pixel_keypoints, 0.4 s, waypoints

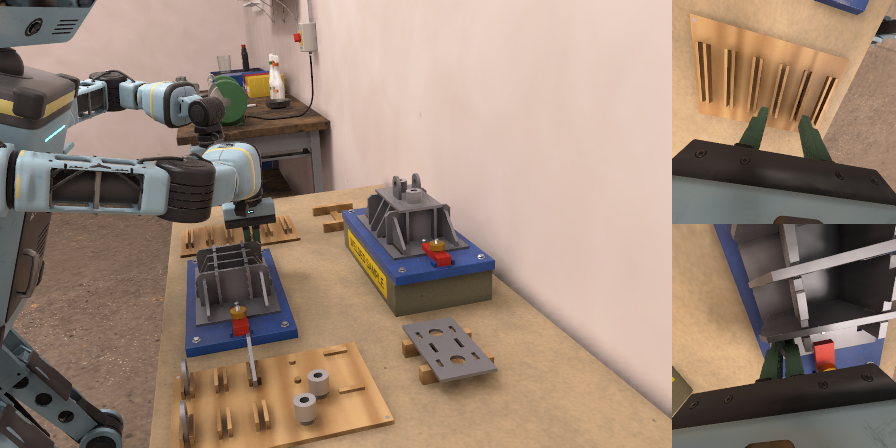R -186 67 1314, 7 94 33, -97 14 -20, 5. L -313 -89 1535, 7 94 33, -97 14 -21, 43. Base. Camera 536, -7 -94 -33

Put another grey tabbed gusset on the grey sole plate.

R412469501422543500414545501 L376382500 B501501500
